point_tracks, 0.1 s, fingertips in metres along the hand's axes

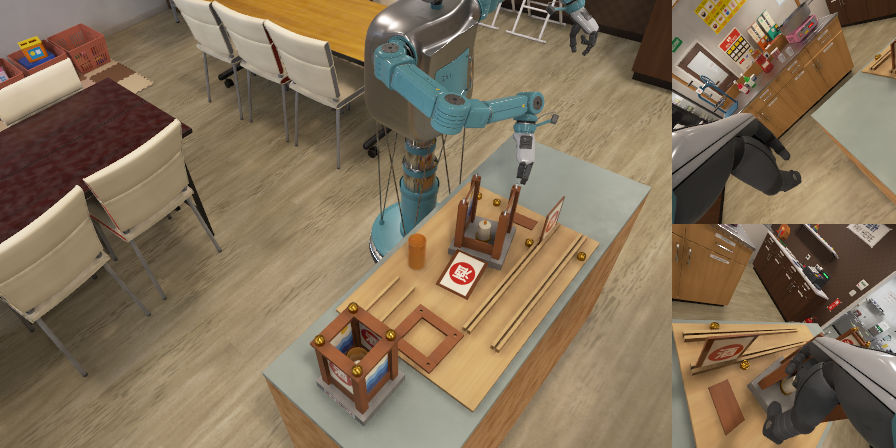R 578 -149 1577, 9 68 72, -24 72 -65, 30, tips 15 16 111, 16 78 113, 6 43 73. L 845 -602 1761, 9 68 73, -72 -45 52, 10, tips 15 -29 125, 15 -65 125, 7 -43 74. Base. Camera 2101, -10 -68 -73
0: (528.2, 144.4, 1.490)
1: (521.3, 169.8, 1.594)
2: (521.2, 180.5, 1.561)
3 thumb: (0.015, 0.016, 0.111)
4 index: (0.016, 0.078, 0.113)
5 middle: (0.006, 0.043, 0.073)
10: (588.0, 15.5, 1.674)
11: (574.5, 48.1, 1.769)
12: (583.1, 50.5, 1.753)
13 thumb: (0.015, -0.029, 0.125)
14 index: (0.015, -0.065, 0.125)
15 middle: (0.007, -0.043, 0.074)
base: (0.000, 0.000, 0.000)

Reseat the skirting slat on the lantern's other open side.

0: (526.5, 155.6, 1.522)
1: (520.9, 181.1, 1.621)
2: (518.7, 188.9, 1.598)
3 thumb: (0.015, 0.024, 0.109)
4 index: (0.016, 0.070, 0.111)
5 middle: (0.006, 0.043, 0.070)
10: (588.1, 15.3, 1.674)
11: (574.5, 47.9, 1.769)
12: (583.2, 50.4, 1.753)
14 index: (0.015, -0.065, 0.126)
15 middle: (0.007, -0.044, 0.074)
